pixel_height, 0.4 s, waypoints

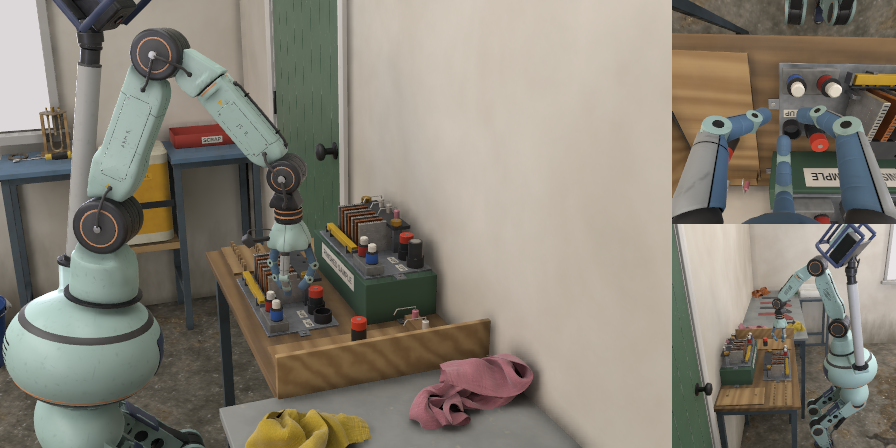R -107 675 1546, 0 100 1, 18 -1 98, 34, tips 0 -25 146, 22 13 147, -22 12 146. Base. Camera 782, 0 33 94, 100 1 0

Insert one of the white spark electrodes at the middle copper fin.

R357287114499493501501t500500500i501500500m499500500 B500500500
